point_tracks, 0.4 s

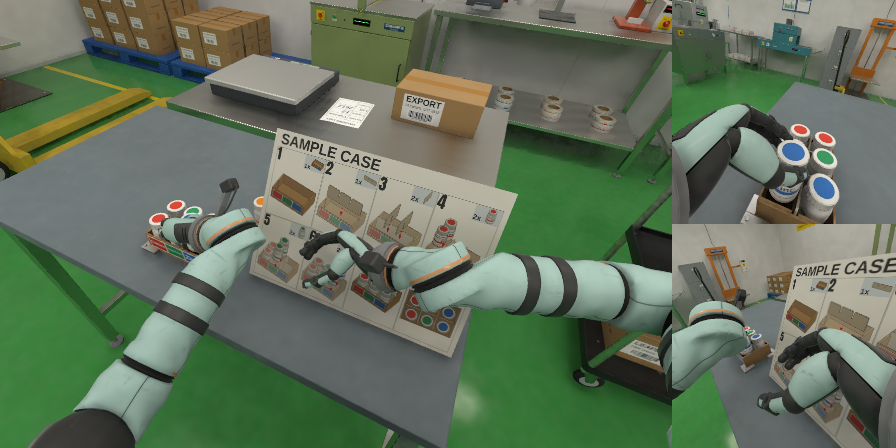R -41 64 501, -84 44 31, -11 -70 71, 45, tips 13 11 105, 17 68 105, 3 68 105. L -283 -4 637, -22 -14 97, 97 -13 20, 33, tips 13 -14 105, 18 -59 105, 3 -60 105. Base. Head -18 36. Camera 569, 5 -72 -70
0: (377.4, 230.9, 0.464)
1: (308.7, 283.2, 0.478)
2: (306.6, 249.4, 0.524)
3: (0.013, 0.011, 0.105)
4: (0.017, 0.068, 0.105)
5: (0.003, 0.068, 0.105)
10: (171.6, 231.0, 0.521)
11: (202.3, 219.2, 0.642)
12: (173.2, 222.8, 0.632)
13: (0.013, -0.014, 0.105)
14: (0.018, -0.059, 0.105)
15: (0.003, -0.060, 0.105)
base: (0.000, 0.000, 0.000)
head: (-0.314, 0.627)

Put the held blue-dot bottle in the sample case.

0: (377.4, 230.9, 0.464)
1: (308.7, 283.1, 0.478)
2: (306.6, 249.4, 0.524)
10: (177.3, 243.5, 0.541)
11: (202.2, 230.3, 0.660)
12: (182.0, 232.8, 0.653)
13: (0.014, -0.038, 0.099)
14: (0.017, -0.047, 0.102)
15: (0.003, -0.050, 0.102)
